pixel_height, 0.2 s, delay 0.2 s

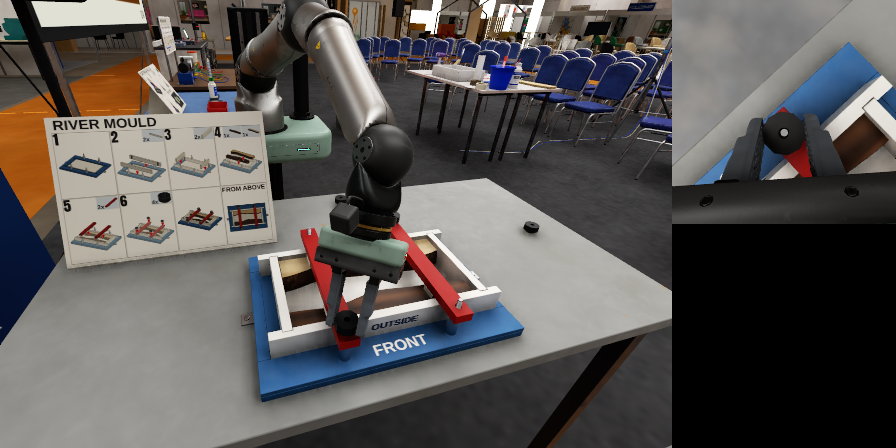R 24 340 294, -17 89 -42, -93 0 38, 32. Base. Camera 437, 1 53 85, 100 -3 0

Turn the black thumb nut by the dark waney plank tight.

R346319096499480499520 B500500500
